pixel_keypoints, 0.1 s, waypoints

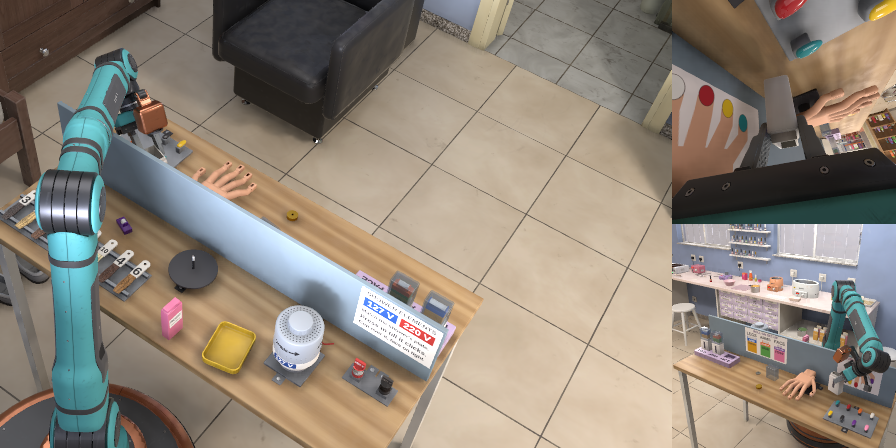R -459 -174 2040, 34 91 25, 76 -42 50, 36. Base. Camera 1583, 13 -65 -75

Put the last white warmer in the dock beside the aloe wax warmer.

R318319476328394477345384475 B500501500
